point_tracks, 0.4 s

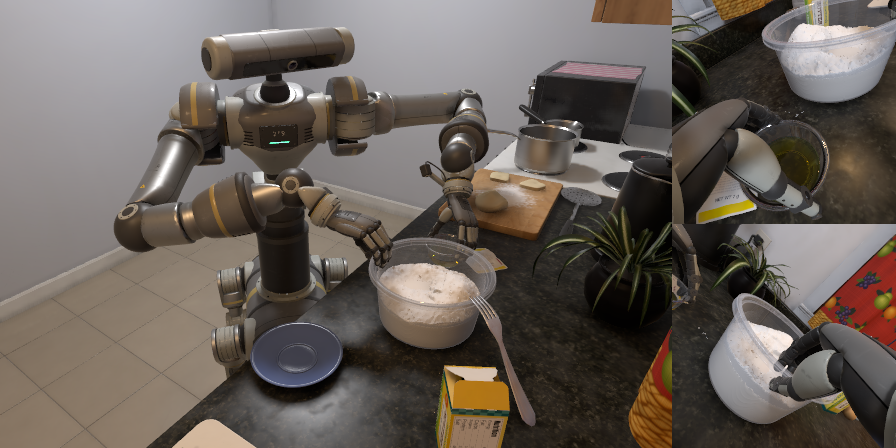R 76 64 843, 39 88 27, 82 -20 -54, 7, tips 13 35 105, 18 55 106, 3 54 105, -11 56 103, -23 58 92. L 236 48 995, -38 88 28, -40 -43 81, 81, tips 14 10 103, 18 -89 104, 3 -87 105, -11 -84 102, -23 -83 88. Camera 551, -1 -88 -47
0: (351.6, 199.6, 0.811)
1: (370.1, 258.9, 0.850)
2: (382.6, 256.7, 0.836)
3: (0.013, 0.035, 0.105)
4: (0.018, 0.055, 0.106)
5: (0.003, 0.054, 0.105)
6: (-0.011, 0.056, 0.103)
7: (-0.023, 0.058, 0.092)
10: (468.6, 195.5, 0.962)
11: (430.0, 234.6, 1.036)
12: (457.5, 256.2, 0.955)
13: (0.014, 0.010, 0.103)
14: (0.018, -0.089, 0.104)
15: (0.003, -0.087, 0.105)
16: (-0.011, -0.084, 0.102)
17: (-0.023, -0.083, 0.088)

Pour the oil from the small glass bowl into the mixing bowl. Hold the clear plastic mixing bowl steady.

0: (351.5, 199.6, 0.811)
1: (371.5, 258.7, 0.849)
2: (380.9, 257.0, 0.838)
3: (0.015, 0.057, 0.093)
4: (0.017, 0.040, 0.100)
5: (0.003, 0.046, 0.102)
6: (-0.010, 0.052, 0.102)
7: (-0.023, 0.056, 0.092)
10: (468.5, 195.8, 0.963)
11: (431.3, 236.0, 1.032)
12: (456.0, 255.3, 0.959)
13: (0.010, -0.018, 0.106)
14: (0.017, -0.076, 0.107)
15: (0.004, -0.077, 0.106)
16: (-0.011, -0.079, 0.103)
